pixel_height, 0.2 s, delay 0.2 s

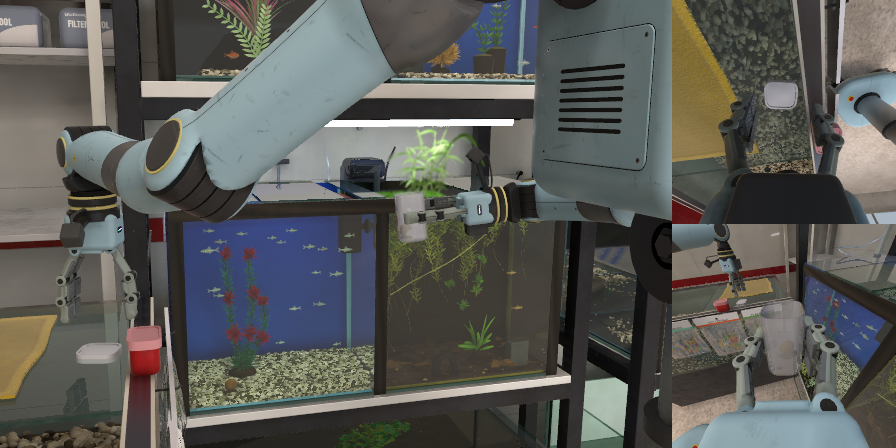R 125 196 1175, -99 12 -4, -4 4 100, 43. L -332 295 922, 1 100 0, 100 -1 1, 69. Camera 351, 0 18 98, 100 0 0

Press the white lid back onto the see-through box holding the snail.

R406215155500500500487 L096315053500500501500
